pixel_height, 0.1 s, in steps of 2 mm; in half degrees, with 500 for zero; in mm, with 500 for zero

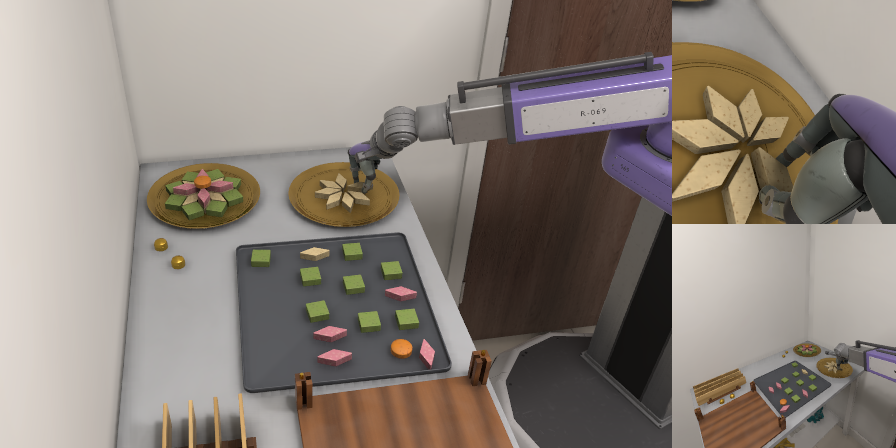R 72 901 1310, 0 100 0, -52 0 85, 3, tips 16 30 122, 16 64 123, 7 32 70, -8 28 64, -17 31 57. Camera 1753, 1 61 79, 100 -2 0

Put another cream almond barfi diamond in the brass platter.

R360186422500500500497t501510497i501493499m500500500r500500499l500500501
